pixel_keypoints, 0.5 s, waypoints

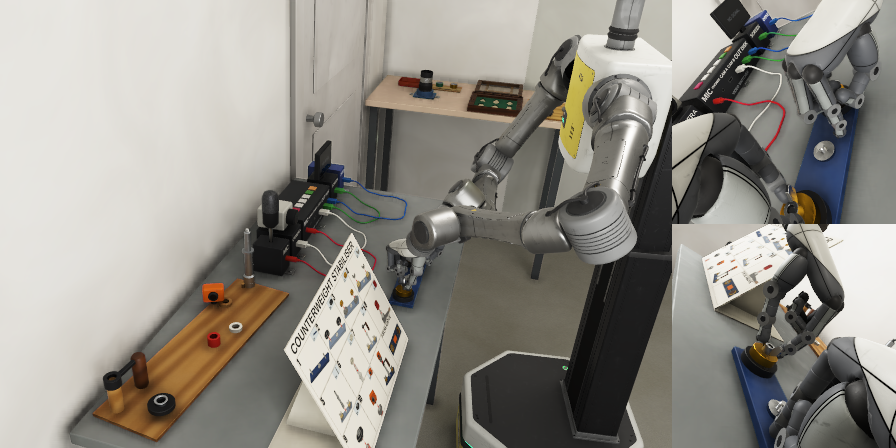R 210 119 1601, -29 93 24, -71 -4 -70, 0, tips 23 48 87, 18 54 135, 6 47 80, -11 43 71. L 165 138 1496, -4 88 48, 45 44 -78, 4, tips 16 -38 134, 16 -67 136, 7 -47 72, -11 -45 63. Base. Camera 1703, 3 -88 -48

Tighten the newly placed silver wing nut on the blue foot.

R595510504582575506578575506t500500501i499503500m500500500r500500500 L572521501569589502566583498t500501500i501504499m500500503r500500504 B500500500
